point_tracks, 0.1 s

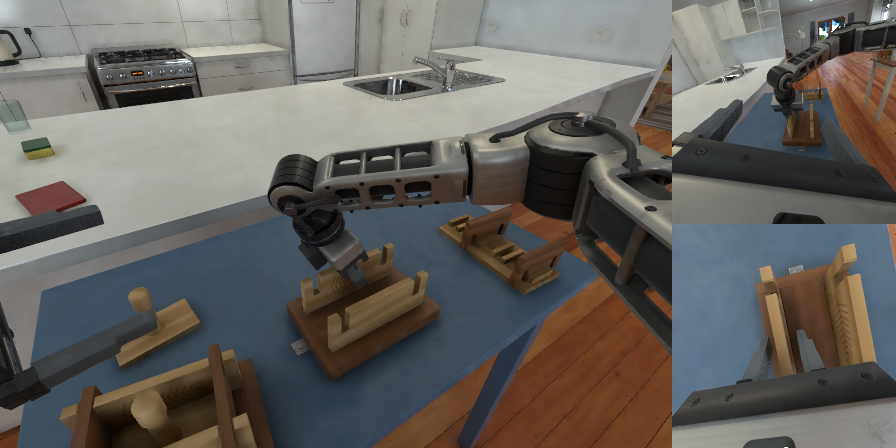R 27 82 549, 36 61 70, 53 48 -70, 36. L -193 37 279, 72 -34 60, 62 71 -35, 110. Base. Camera 445, 0 -82 -57
0: (323.4, 228.5, 0.465)
1: (341.9, 262.2, 0.568)
2: (360.6, 281.7, 0.529)
10: (-106.7, 345.7, 0.207)
11: (140.7, 329.1, 0.257)
12: (82.9, 213.6, 0.302)
base: (0.000, 0.000, 0.000)

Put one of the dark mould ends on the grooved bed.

0: (323.4, 227.8, 0.464)
1: (341.9, 261.7, 0.568)
2: (360.6, 281.2, 0.529)
10: (-106.9, 345.7, 0.207)
11: (140.7, 329.1, 0.257)
12: (82.8, 213.6, 0.302)
